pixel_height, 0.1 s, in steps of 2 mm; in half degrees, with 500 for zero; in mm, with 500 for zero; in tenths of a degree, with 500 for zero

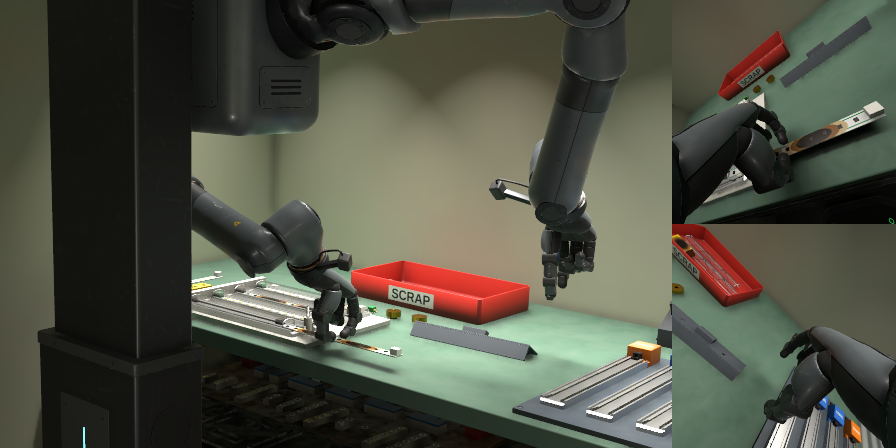R 356 339 1504, 0 100 0, 52 1 85, 46, tips 17 4 122, 27 89 124, 6 44 74, -13 40 67. L 9 449 1551, 0 100 -2, -50 -2 -86, 3, tips 17 -32 107, 25 -61 109, 6 -44 65, -13 -41 58. Base. Camera 1331, 0 16 99, 100 -2 0

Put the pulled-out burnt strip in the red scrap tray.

R560284496500500500499t500500500i501499500m500500499r500500500 L348343441500500500497t501497499i500504498m500500500r500500500 B500500500
